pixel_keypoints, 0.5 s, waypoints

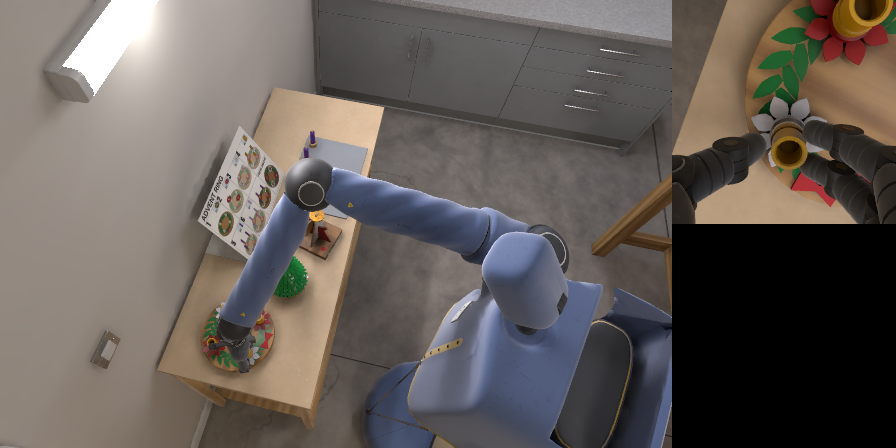R -293 417 1480, -2 48 88, -15 -87 47, 28, tips 0 -26 176, 15 25 178, -15 24 178. Base. Camera 1576, 1 -49 -87

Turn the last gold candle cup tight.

R403676500411698502409681498t500503500i500497500m500496500 B500500500
